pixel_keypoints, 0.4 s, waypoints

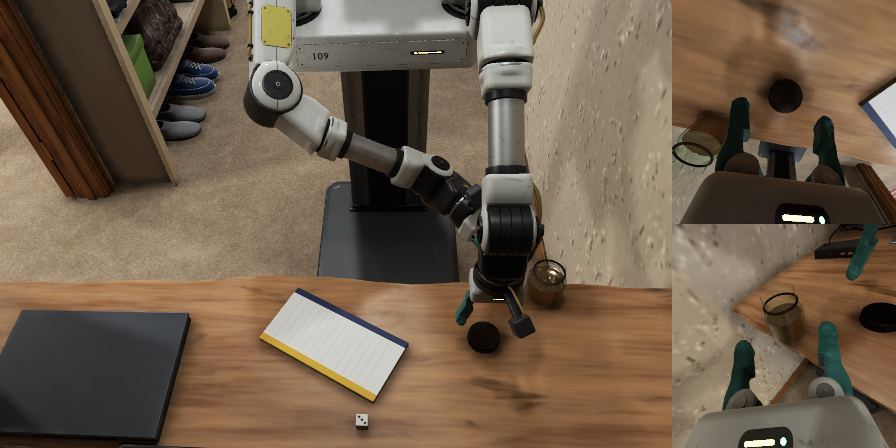R 300 45 965, 67 67 -33, -74 55 -38, 72. L 236 141 872, 8 69 72, -99 -1 12, 72. Camera 1590, -9 -64 -76

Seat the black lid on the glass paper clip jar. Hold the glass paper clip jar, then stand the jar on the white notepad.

R640497489 L658582532621652529677655530
